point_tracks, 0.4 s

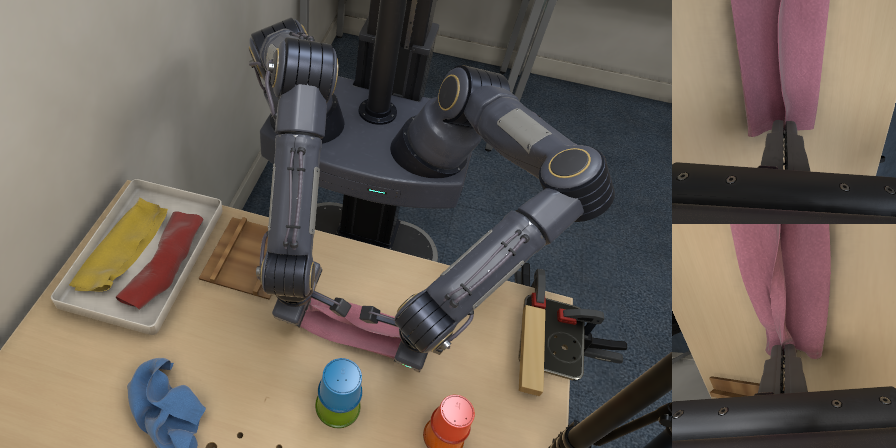R -61 148 1116, 6 32 94, -36 89 -28, 2. L 145 217 1079, 7 33 94, 39 -88 28, 2. Base. Camera 988, 6 -64 -76
0: (295.1, 287.5, 1.002)
1: (304.9, 296.1, 1.119)
2: (300.7, 306.8, 1.113)
10: (418.9, 331.7, 0.966)
11: (416.5, 336.1, 1.082)
12: (412.3, 347.2, 1.076)
base: (0.000, 0.000, 0.000)

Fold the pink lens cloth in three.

0: (291.7, 295.7, 1.001)
1: (303.5, 299.5, 1.119)
2: (299.0, 310.9, 1.114)
10: (416.4, 342.3, 0.961)
11: (415.3, 341.5, 1.078)
12: (410.8, 353.3, 1.073)
